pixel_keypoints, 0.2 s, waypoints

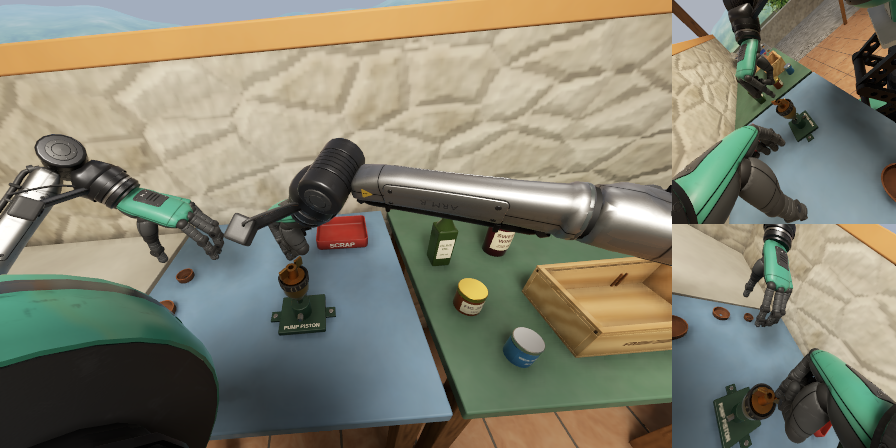R -81 54 433, 2 76 65, -67 -48 57, 0, tips 21 44 80, 17 48 125, 6 44 74, -10 40 66, -22 38 60. L -283 58 463, 8 80 59, -100 9 1, 86, tips 15 4 124, 21 -98 125, 4 -97 125, -12 -98 122, -27 -94 107. Base. Camera 1302, -8 -80 -59

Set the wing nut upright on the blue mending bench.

R432458513452549493446541496t500500500i500500500m500500500r500500500l500500500 L320464500324547500381540500t500500500i500500500m500500500r500500500l499497498 B500500500
